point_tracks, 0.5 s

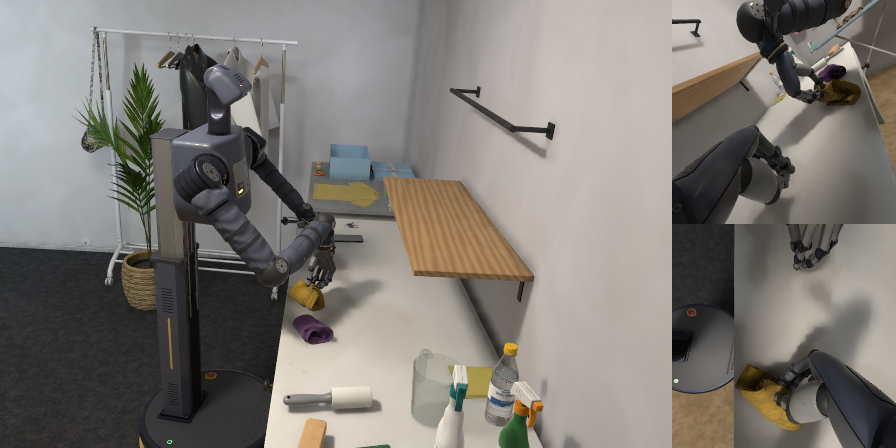R -89 206 1934, -43 88 -22, 43 41 81, 1, tips 17 44 122, 20 61 126, 4 59 125, -13 54 122, -27 55 109. L -54 140 2152, 15 99 2, -53 6 85, 0, tips 10 -42 121, 21 -48 125, 4 -51 126, -13 -51 122, -27 -53 109. Base. Camera 1042, 6 -93 -35
0: (324.3, 252.2, 1.961)
1: (307.6, 282.4, 1.926)
2: (310.5, 284.4, 1.943)
3: (0.017, 0.044, 0.122)
4: (0.020, 0.061, 0.126)
5: (0.004, 0.059, 0.125)
6: (-0.013, 0.054, 0.122)
7: (-0.027, 0.055, 0.109)
10: (316.0, 228.5, 2.149)
11: (319.4, 259.8, 2.160)
12: (322.1, 259.7, 2.143)
13: (0.010, -0.042, 0.121)
14: (0.021, -0.048, 0.125)
15: (0.004, -0.051, 0.126)
16: (-0.013, -0.051, 0.122)
17: (-0.027, -0.053, 0.109)
base: (0.000, 0.000, 0.000)

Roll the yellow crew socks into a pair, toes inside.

0: (327.7, 257.2, 1.991)
1: (310.9, 285.5, 1.942)
2: (313.0, 287.9, 1.958)
3: (0.021, 0.077, 0.102)
4: (0.020, 0.036, 0.115)
5: (0.005, 0.050, 0.120)
6: (-0.013, 0.053, 0.122)
10: (316.0, 228.5, 2.148)
11: (319.4, 259.8, 2.159)
12: (322.1, 259.8, 2.142)
13: (0.009, -0.043, 0.120)
14: (0.021, -0.047, 0.124)
15: (0.004, -0.050, 0.125)
